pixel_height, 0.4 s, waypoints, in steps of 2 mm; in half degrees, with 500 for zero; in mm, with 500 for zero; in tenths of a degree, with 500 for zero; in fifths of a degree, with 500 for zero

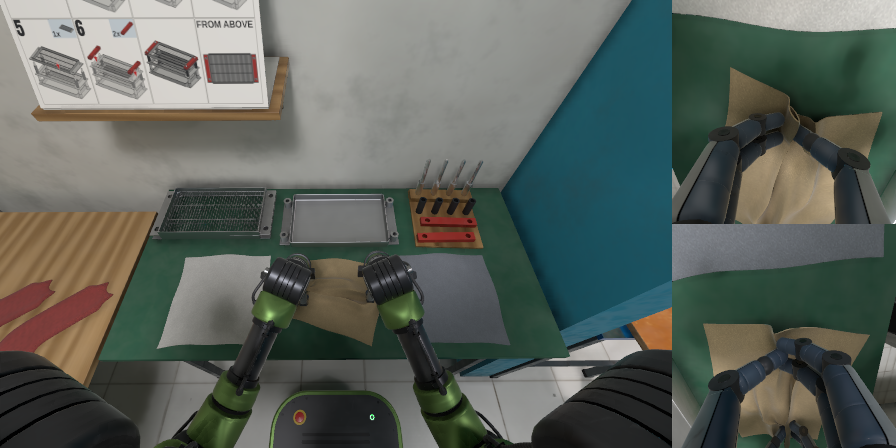R 95 729 296, 0 100 -2, -2 -2 -100, 0, tips 0 -4 141, 12 1 143, -12 -2 145. L -91 758 305, 0 100 -3, 3 3 100, 4, tips 0 14 143, 12 -8 145, -12 -7 145. Base. Head 0 55. Camera 1573, 0 82 57, 100 0 0

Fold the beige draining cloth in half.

R372292422t500513494i500490495m500487492 L301295406499500500566t500534503i500462503m500462503 B500500500
